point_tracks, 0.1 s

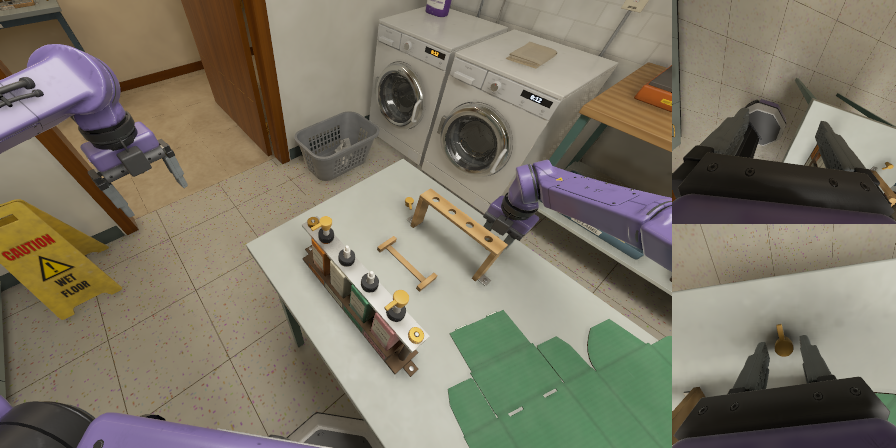R 407 45 758, 0 63 78, 65 60 -48, 44. L -342 -58 550, 0 62 78, 69 -56 45, 94. Base. Camera 650, 0 -62 -78
0: (513.9, 209.9, 0.665)
1: (480.9, 233.0, 0.774)
2: (503.2, 248.4, 0.743)
10: (116.0, 138.2, 0.456)
11: (181.4, 177.5, 0.576)
12: (122.4, 208.8, 0.524)
base: (0.000, 0.000, 0.000)

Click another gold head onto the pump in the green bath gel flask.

0: (511.0, 213.7, 0.675)
1: (479.0, 236.0, 0.784)
2: (500.9, 251.3, 0.753)
10: (115.8, 138.2, 0.456)
11: (181.3, 177.6, 0.575)
12: (122.2, 208.9, 0.524)
